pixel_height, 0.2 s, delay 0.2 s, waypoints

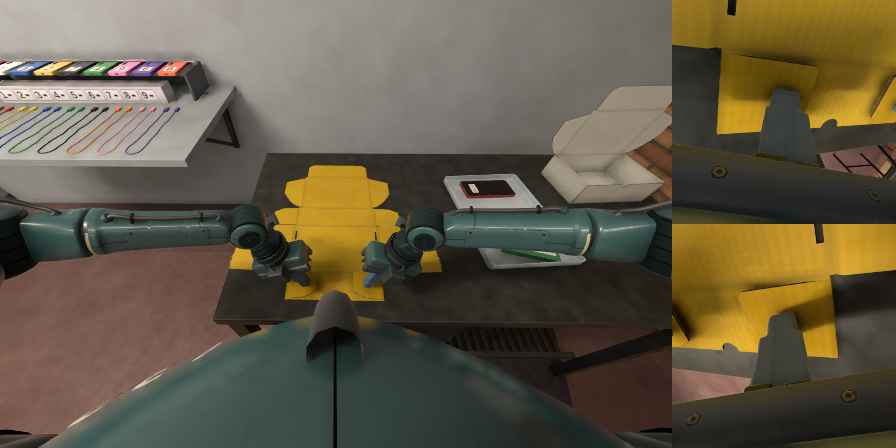R 76 521 269, -37 93 0, 93 37 -1, 0. L -73 520 271, 37 93 0, 93 -37 -2, 0. Base. Head 0 50. Camera 542, 0 76 65, 100 0 0

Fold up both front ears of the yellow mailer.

R386267084500500480500 L286266083500500521500 B500500500
